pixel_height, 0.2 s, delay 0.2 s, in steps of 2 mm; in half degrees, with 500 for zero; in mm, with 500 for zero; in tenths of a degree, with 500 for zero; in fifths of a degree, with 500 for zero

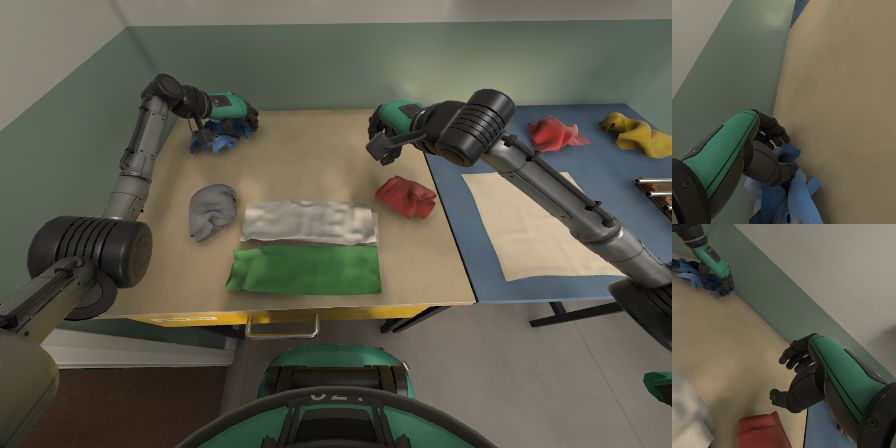R 90 305 376, -11 94 33, -28 -34 90, 42, tips 14 18 124, 21 75 125, 4 75 125, -13 76 122, -28 77 109. L -265 408 577, -7 92 39, -81 17 -56, 34, tips 15 -22 124, 21 -71 125, 4 -72 125, -13 -72 122, -27 -74 109. Base. Head 0 46. Camera 1208, 0 85 53, 100 0 0

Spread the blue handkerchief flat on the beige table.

R379146452500500500499t500500500m500500500r500499500l500500500 L244130400500500500495t500497500i500503500m500501500r500504500l500504500 B500500500
